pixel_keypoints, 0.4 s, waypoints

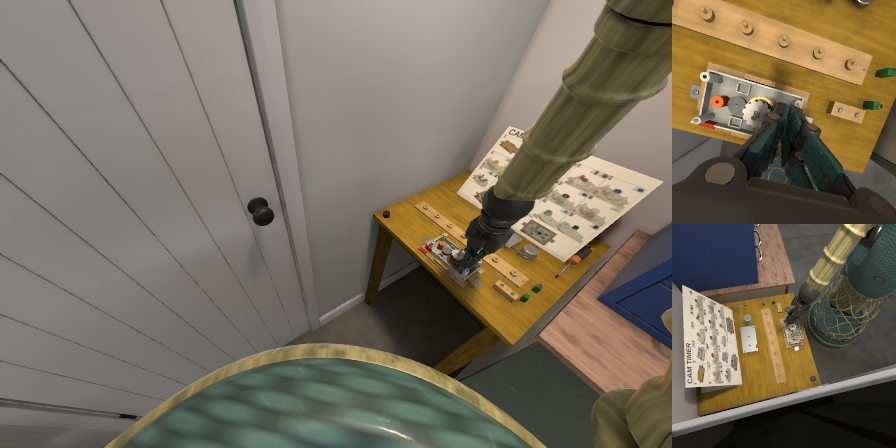R 401 93 650, 18 61 77, 52 61 -60, 6. Camera 1414, 0 -70 -72

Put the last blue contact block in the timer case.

R647514514631545508637551516
